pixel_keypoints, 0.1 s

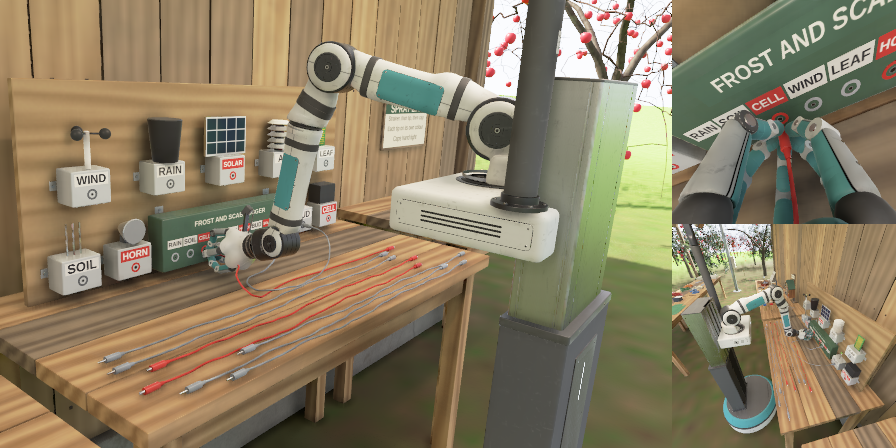R -318 76 1499, -76 14 63, 31 93 17, 6, tips 0 -14 143, 12 -1 145, 6 8 141, -5 8 142, -10 -2 145. Base. Camera 514, 6 -97 -25

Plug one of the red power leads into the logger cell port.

R405533503372532502377550503t500521485i463510466m483476476r517476474l536511466 B500500500
